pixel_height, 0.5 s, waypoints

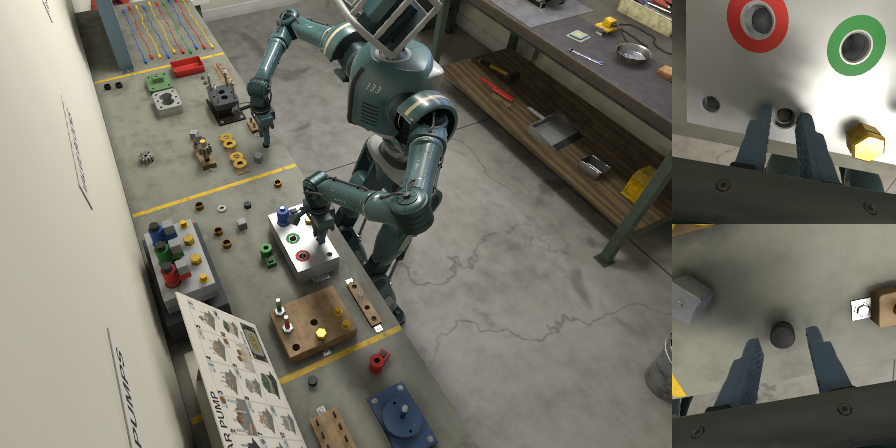R -253 1122 1405, 0 100 0, -44 0 90, 40. L -42 1091 912, 0 100 0, -45 0 89, 23. Base. Camera 1160, 1 75 66, 100 -1 0

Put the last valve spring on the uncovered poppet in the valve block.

R264139030500501500500 L319233081500500501504 B500500500
